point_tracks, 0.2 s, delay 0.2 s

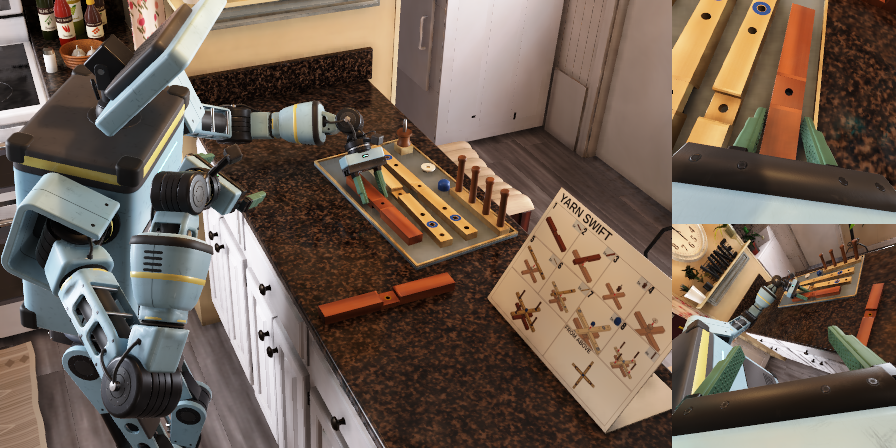R -187 -84 1497, 30 -17 94, 80 59 -15, 110. L 101 -72 2143, 31 95 -6, -88 26 -39, 47. Base. Camera 1209, 1 -82 -58
0: (203.0, 185.3, 1.385)
1: (205.1, 156.8, 1.507)
2: (260.4, 197.8, 1.488)
10: (359.2, 152.3, 2.150)
11: (362.3, 198.8, 2.130)
12: (384.3, 192.4, 2.156)
base: (0.000, 0.000, 0.000)

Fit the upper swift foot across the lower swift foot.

10: (359.1, 152.5, 2.150)
11: (368.9, 197.1, 2.137)
12: (377.7, 194.5, 2.148)
